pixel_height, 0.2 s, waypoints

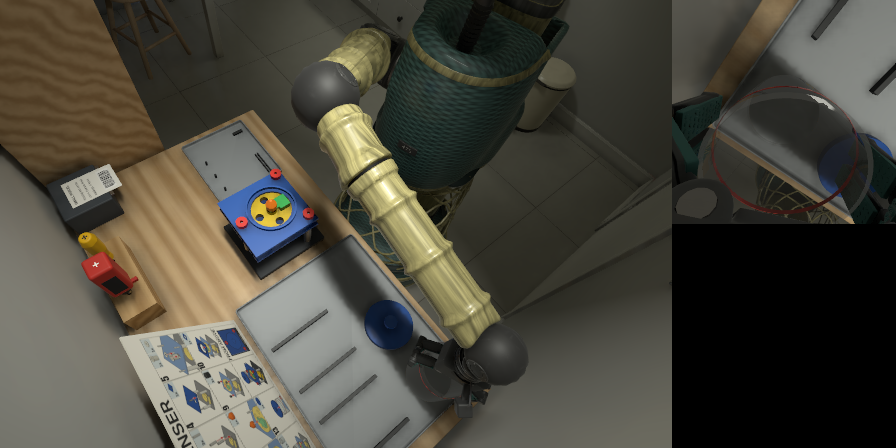R 283 790 95, 0 100 1, -86 -1 51, 112. Camera 879, 8 88 47, 100 -9 0

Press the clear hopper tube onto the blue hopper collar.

R440371084500500500500
